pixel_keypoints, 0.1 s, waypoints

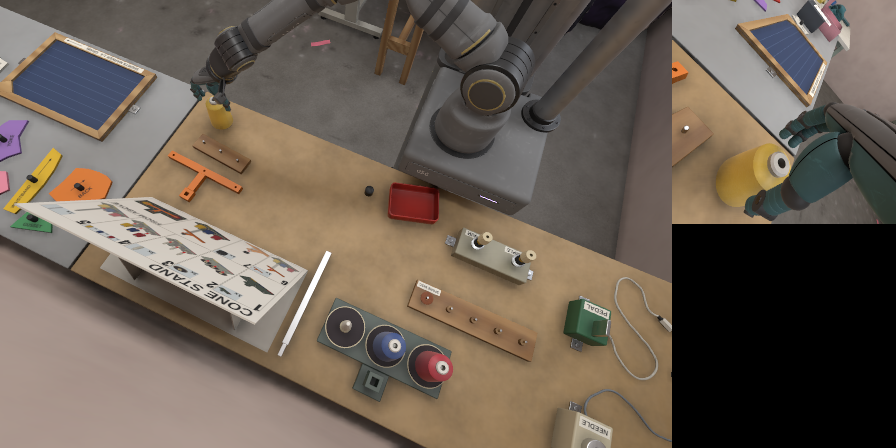R -302 -303 829, -5 36 93, -90 -42 11, 66, tips 13 0 105, 18 78 105, 3 79 106. Base. Camera 761, 5 -36 -93

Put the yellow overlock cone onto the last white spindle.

R365271531396336527365315527t500500500i500500500m500500500 B501500500
